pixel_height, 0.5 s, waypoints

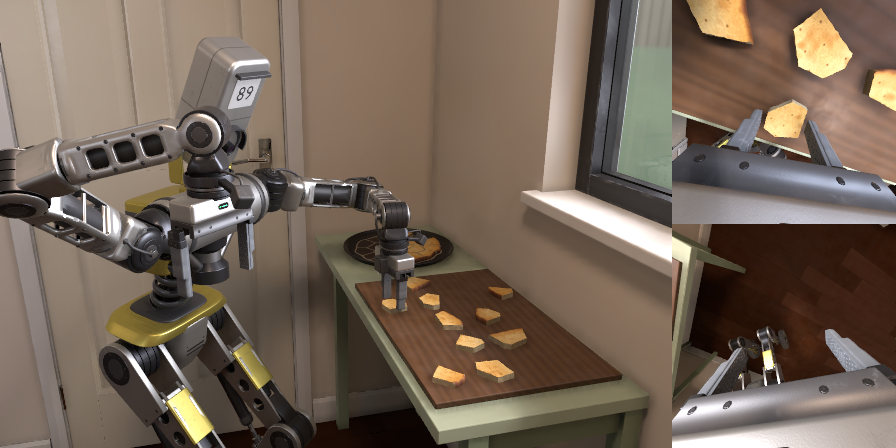R -179 332 809, 0 100 0, -58 0 -81, 110. L 127 611 1314, 0 100 0, 39 0 -92, 60. Base. Camera 650, -1 31 95, 100 2 0

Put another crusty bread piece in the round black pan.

R216273317 L393299036500500500487 B500500500
